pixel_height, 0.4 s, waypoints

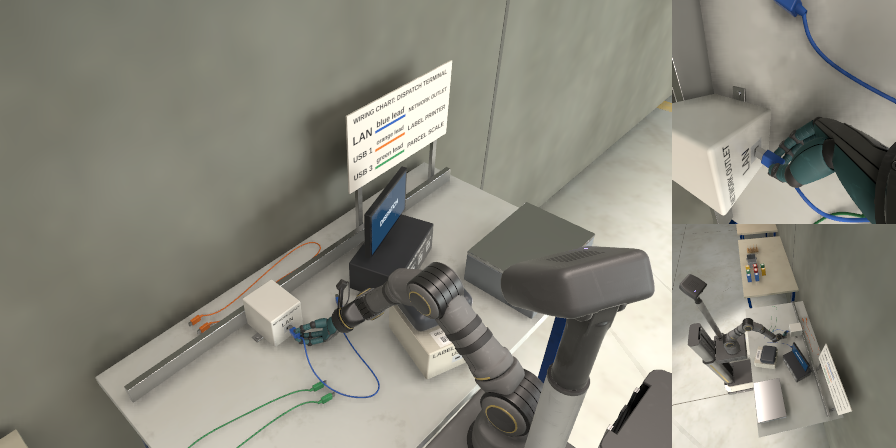R -148 1174 978, -100 5 -7, 4 99 11, 8, tips 13 29 104, 17 51 105, 3 49 105. Base. Camera 1219, -3 64 77, 100 4 0

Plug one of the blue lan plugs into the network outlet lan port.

R297332043500500500492t502514495i500491497m500495497 B500500500
